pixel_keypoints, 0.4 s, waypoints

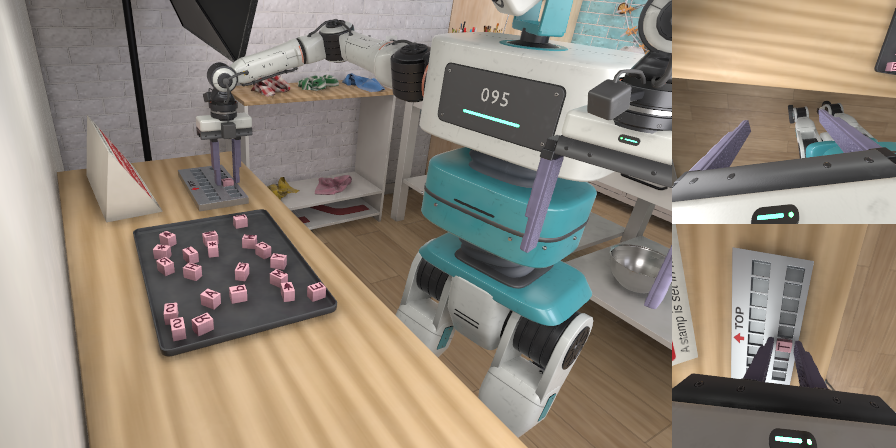R -286 -120 1225, -6 88 48, 88 -18 44, 38. L 286 47 529, -6 88 47, -68 -38 62, 128. Base. Camera 530, 6 -88 -48

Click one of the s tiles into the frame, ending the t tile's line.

R389354492380423492402419492 L787413500 B500500500
